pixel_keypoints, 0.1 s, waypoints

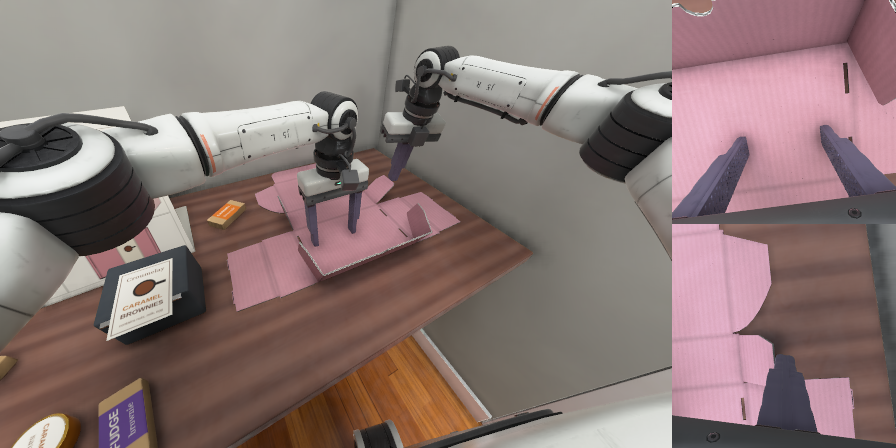R 159 -135 620, -10 59 80, 98 -10 19, 0. L -5 21 525, 0 73 68, -90 29 -32, 85. Base. Head -13 43. Camera 387, 0 -73 -68

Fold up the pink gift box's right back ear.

R562364475539426465545427469 L497462534475533527517511529 B500500500 E501500
